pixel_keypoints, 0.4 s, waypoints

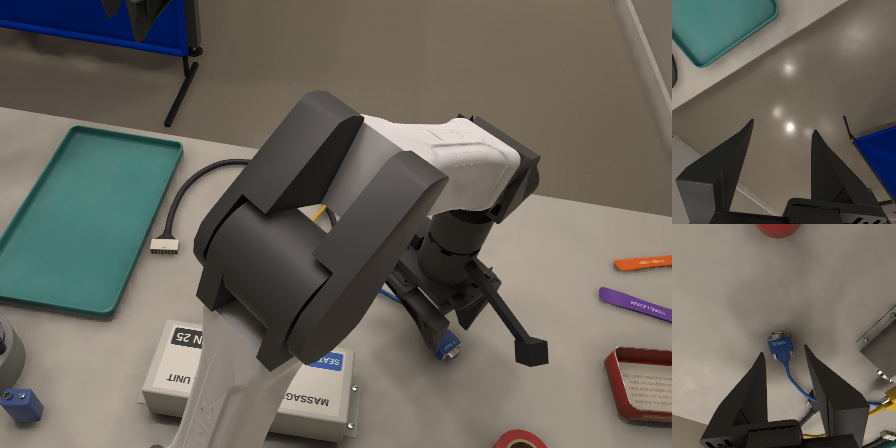R 133 128 675, -11 63 77, -79 42 -45, 51. L -313 -298 853, -5 59 80, -69 -61 40, 75. Camera 628, 11 -63 -77

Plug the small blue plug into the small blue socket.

R640597544629654537590697541 L266109500
